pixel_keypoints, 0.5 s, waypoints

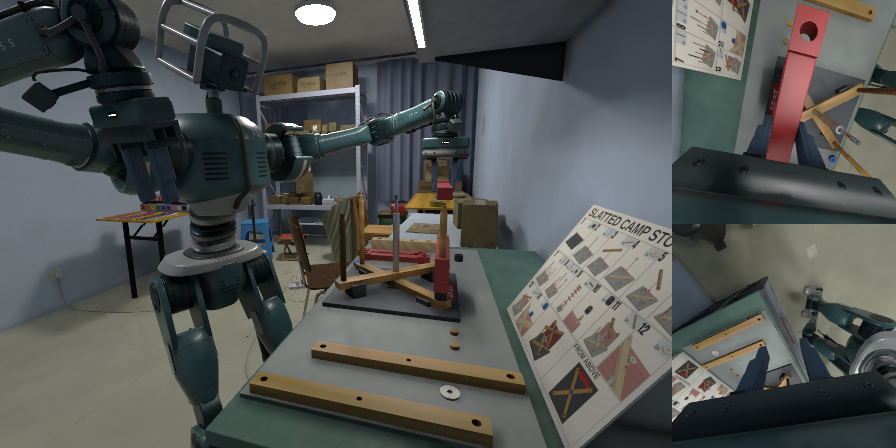R -250 -43 454, 11 93 36, -87 -9 48, 43. L 272 -93 818, -3 100 3, -96 -3 29, 31. Base. Camera 375, -3 -98 -19

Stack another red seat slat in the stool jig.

R293317500 L608408516602477512610477523 B500500500
